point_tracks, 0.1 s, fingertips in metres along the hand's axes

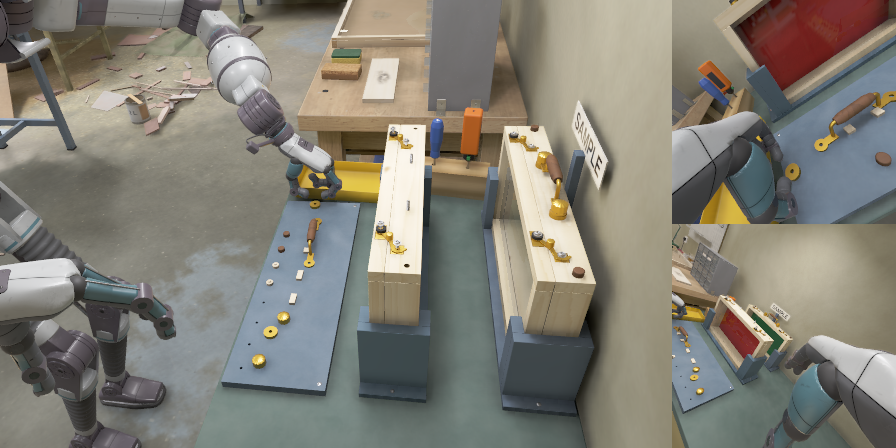R -253 134 564, 33 67 67, 88 -48 4, 119, tips 21 -14 152, 30 130 154, 6 130 155. L -52 -68 1331, 6 79 61, -99 -4 15, 15, tips 24 -33 133, 26 -83 135, 9 -54 93. Base. Camera 783, -6 -78 -62
0: (17.0, 281.1, 0.484)
1: (41.0, 379.6, 0.561)
2: (157.1, 316.0, 0.567)
3 thumb: (0.021, -0.014, 0.152)
4 index: (0.030, 0.130, 0.154)
5 middle: (0.006, 0.130, 0.155)
10: (310.4, 154.9, 1.257)
11: (307.8, 195.7, 1.333)
12: (321.5, 196.2, 1.328)
13 thumb: (0.024, -0.033, 0.133)
14 index: (0.026, -0.083, 0.135)
15 middle: (0.009, -0.054, 0.093)
base: (0.000, 0.000, 0.000)

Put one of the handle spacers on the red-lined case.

0: (17.2, 281.6, 0.484)
1: (41.1, 380.0, 0.561)
2: (157.2, 316.4, 0.567)
10: (310.3, 160.0, 1.254)
11: (307.6, 200.6, 1.330)
12: (321.5, 201.1, 1.325)
